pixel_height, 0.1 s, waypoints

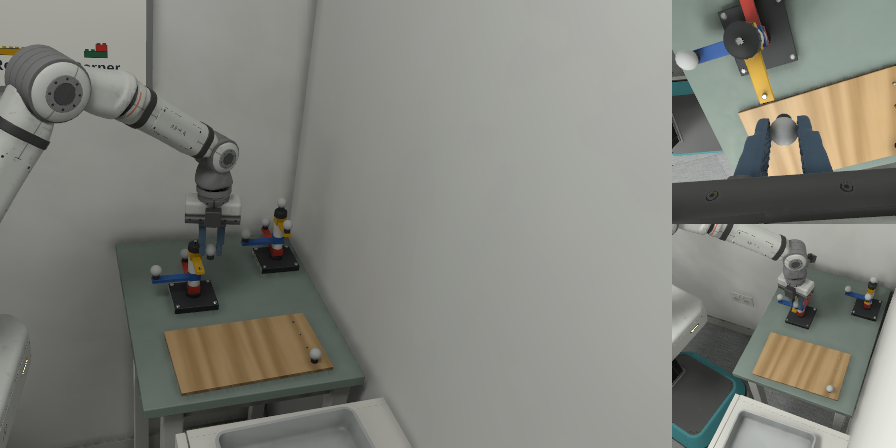R -156 779 1215, 1 100 0, 98 -1 17, 23. Camera 968, 7 49 87, 99 -14 0

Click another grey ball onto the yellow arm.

R204245189500501501477
